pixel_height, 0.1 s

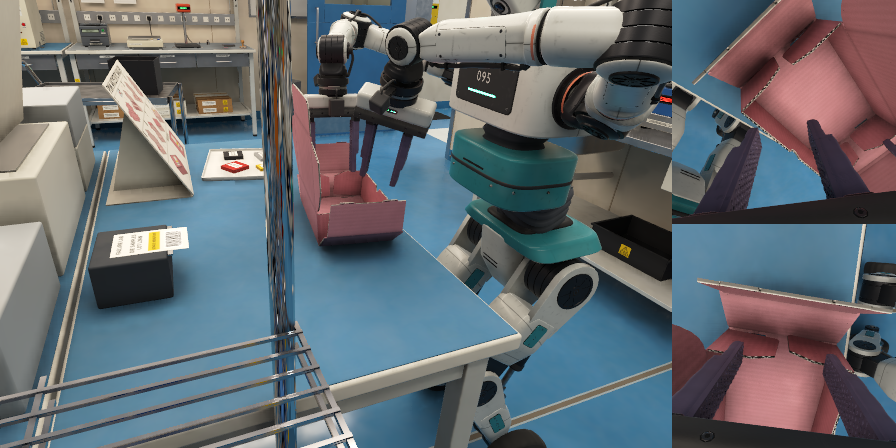R 3 351 1004, 3 99 -12, 97 0 23, 86. L 93 294 813, -9 94 34, -93 -20 31, 50. Base. Camera 431, 1 45 89, 100 -3 0

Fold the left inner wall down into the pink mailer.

R333173060501500500501 L379173153496532510500 B500500500
